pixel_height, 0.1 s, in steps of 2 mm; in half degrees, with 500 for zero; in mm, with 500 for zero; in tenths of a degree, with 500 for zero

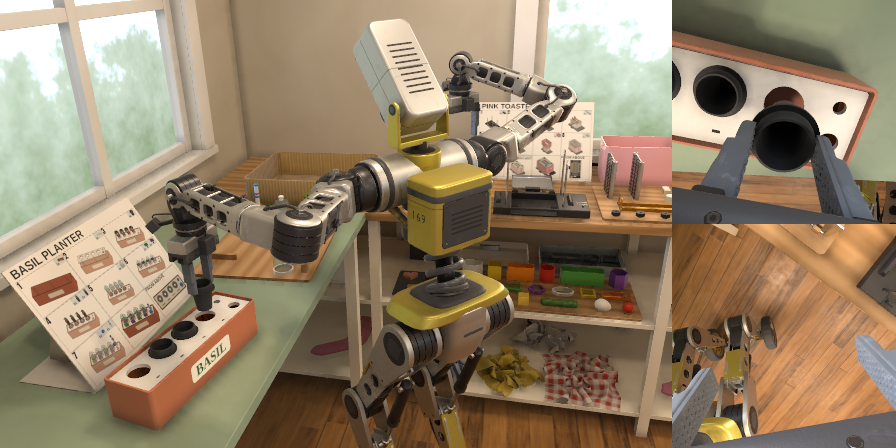R 343 466 1747, 0 100 0, 85 0 53, 110. L -324 596 1129, 1 100 0, 42 0 91, 45. Base. Camera 1583, -2 39 92, 100 6 0

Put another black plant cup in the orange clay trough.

L199284490500500501492 B500500500
